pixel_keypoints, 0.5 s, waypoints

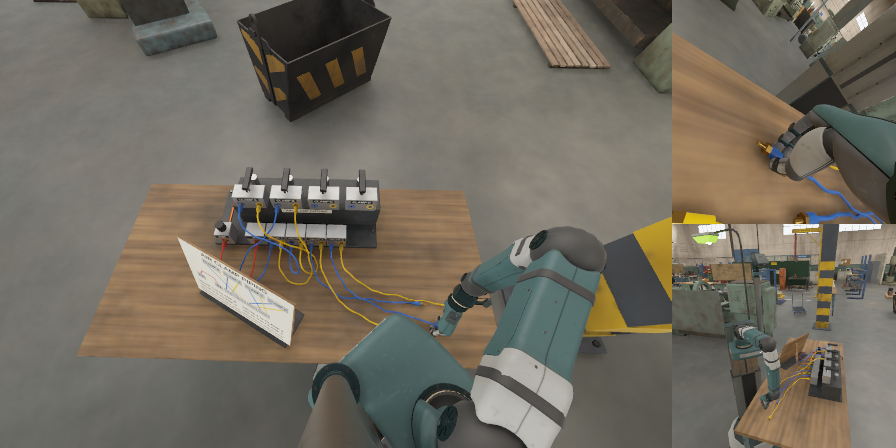R 365 367 908, -10 43 90, -48 77 -42, 10, tips 15 33 124, 21 58 126, 4 57 125. Base. Head 51 63. Camera 1812, 0 -45 -89

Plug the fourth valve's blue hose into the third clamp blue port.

R618641461600642464599649469t503523491i499481492m500493496 B500500500 E497500
